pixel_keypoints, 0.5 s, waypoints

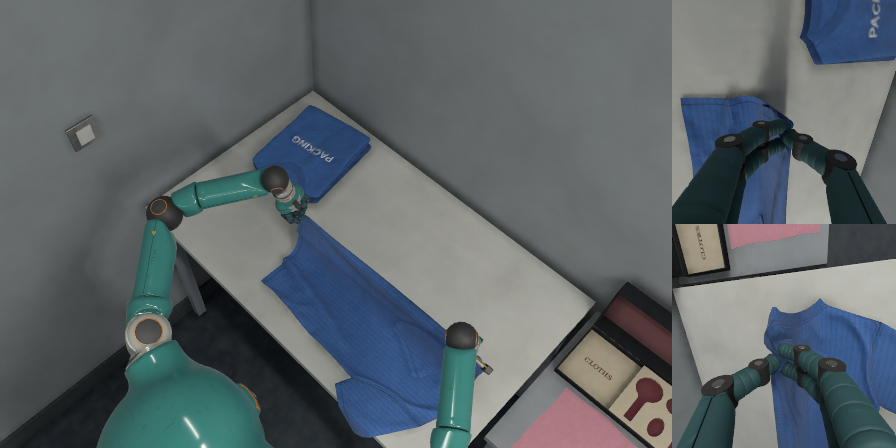R 331 335 1699, 23 35 91, -68 73 -11, 0, tips 0 -11 144, 12 1 147, -12 3 146. L -104 -31 1947, 23 36 91, 68 -73 11, 0, tips 0 6 145, 12 -5 146, -12 -6 146. Base. Camera 1801, 0 -56 -83

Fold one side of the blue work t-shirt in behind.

R625684499632691499624703499t500527484i500475485m500479487 L449460499465480499460487499t500470480i500522487m500524487 B503500500
